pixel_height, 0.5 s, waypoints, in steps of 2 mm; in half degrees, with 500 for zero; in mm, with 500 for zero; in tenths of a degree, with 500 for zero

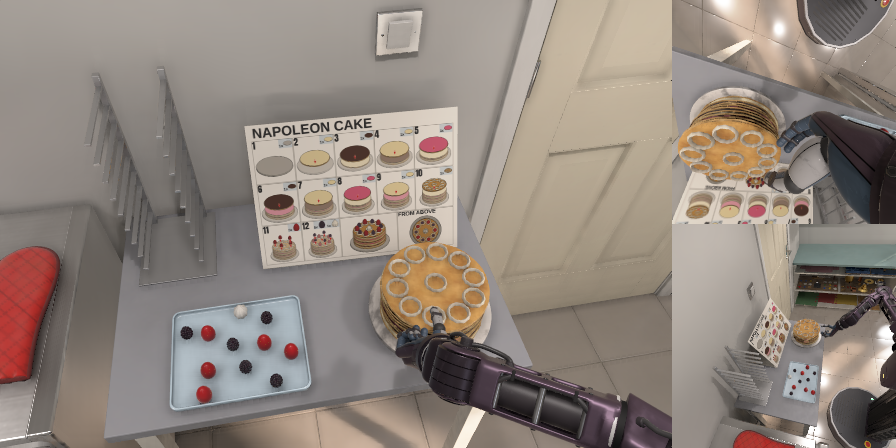R 139 756 436, 10 25 96, -37 91 -20, 34, tips 13 16 105, 20 63 106, 5 63 105, -8 34 55, -18 33 50. Base. Camera 1721, -1 76 65, 100 1 0

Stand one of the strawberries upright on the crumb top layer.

R393317487485554550500t500500500i500500500m500500500l500500499 B500499500
